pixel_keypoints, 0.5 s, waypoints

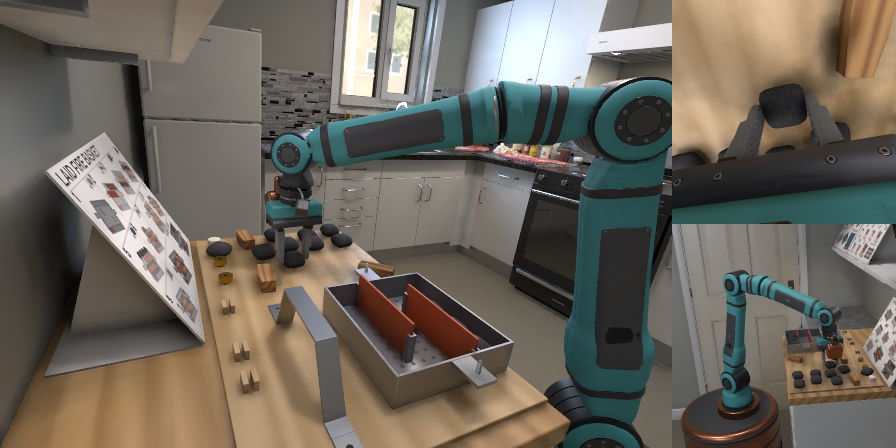R -95 68 776, -7 94 32, -88 9 -47, 47. Camera 355, 7 -94 -32

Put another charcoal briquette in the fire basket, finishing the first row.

R461430470472510470446515474
